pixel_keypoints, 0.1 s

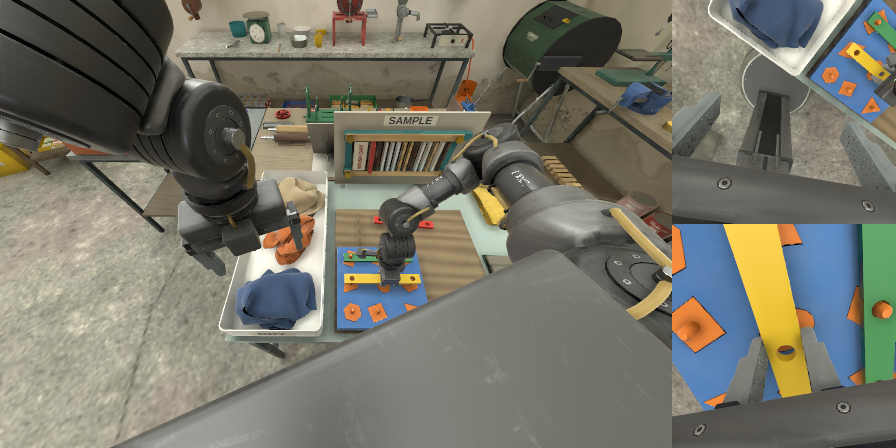R 153 177 736, 0 59 81, 1 -81 59, 31. L -118 46 347, 0 59 81, 93 -31 22, 110. Camera 789, 0 -59 -81

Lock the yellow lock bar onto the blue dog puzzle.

R551557515545590518544572509 L394466500
